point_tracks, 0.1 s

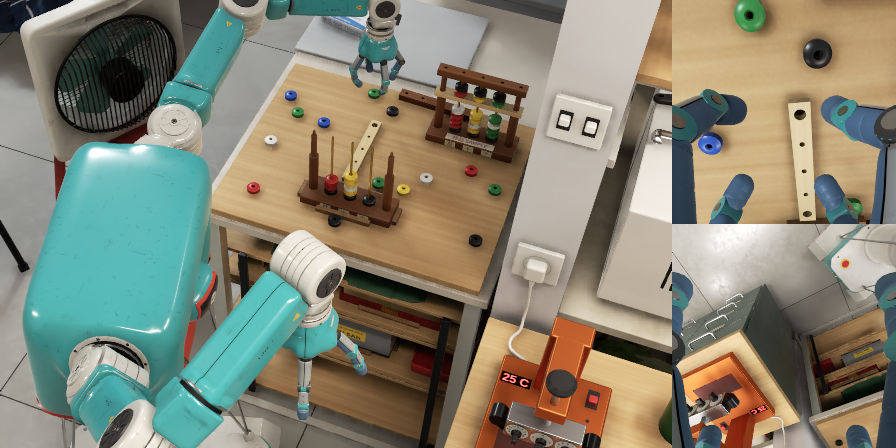R -39 190 1353, -2 65 76, 6 -76 65, 126, tips 0 -73 123, 72 0 123, 0 72 123, -72 0 123. L 88 -320 2208, -3 65 76, 95 -22 23, 62, tips 0 38 123, 38 0 123, 0 -37 123, -37 0 123. Base. Camera 2349, 3 -65 -76
0: (306.6, 311.9, 1.262)
1: (302.1, 411.3, 1.306)
2: (310.5, 319.4, 1.401)
3: (0.000, -0.073, 0.123)
4: (0.072, 0.000, 0.123)
5: (0.000, 0.072, 0.123)
6: (-0.072, 0.000, 0.123)
10: (378.3, 34.6, 2.117)
11: (392.2, 74.5, 2.217)
12: (357.3, 81.4, 2.198)
13: (0.000, 0.038, 0.123)
14: (0.038, 0.000, 0.123)
15: (0.000, -0.037, 0.123)
16: (-0.037, 0.000, 0.123)
base: (0.000, 0.000, 0.000)

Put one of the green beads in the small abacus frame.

0: (306.7, 311.8, 1.262)
1: (302.1, 411.3, 1.306)
2: (310.6, 319.4, 1.401)
10: (378.2, 30.7, 2.162)
11: (392.0, 70.1, 2.262)
12: (357.4, 76.5, 2.244)
15: (0.000, -0.038, 0.123)
16: (-0.038, 0.000, 0.123)
